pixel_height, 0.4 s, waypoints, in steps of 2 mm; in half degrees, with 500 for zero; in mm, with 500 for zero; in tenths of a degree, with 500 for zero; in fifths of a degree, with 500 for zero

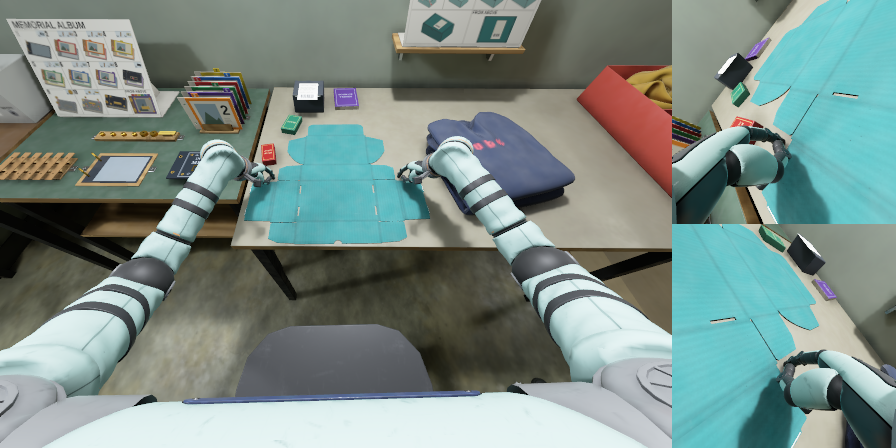R 236 547 472, 2 99 -10, -28 10 96, 0, tips 28 66 79, 24 94 101, 4 34 54. L -229 548 465, -2 100 -9, -24 -9 -97, 0, tips 27 -65 79, 24 -92 102, 4 -34 54. Base. Head -1 52. Camera 1359, 0 86 52, 100 0 0

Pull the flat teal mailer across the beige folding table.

R407187404t500499500i500497501m500500501 L263189404499500500500i501500500m500500500 B500500500
